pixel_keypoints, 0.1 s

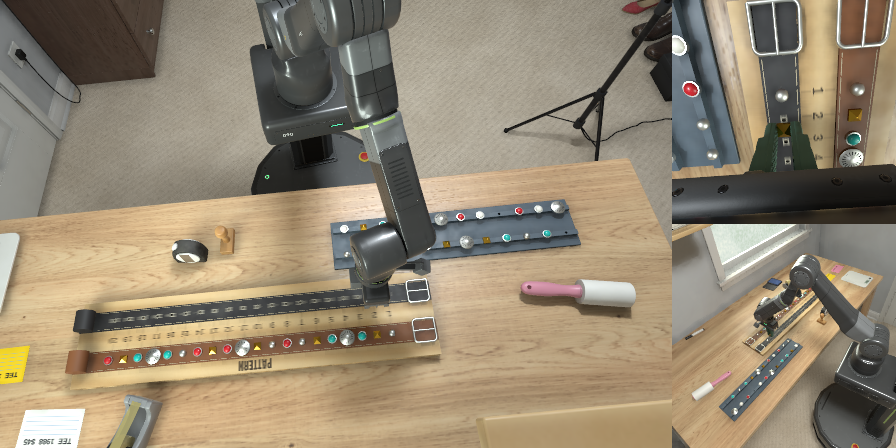R 76 140 889, 5 43 90, 9 90 -43, 14. Base. Camera 928, -5 -43 -90

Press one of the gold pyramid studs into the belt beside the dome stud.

R537570500535590497536604503 B500500500
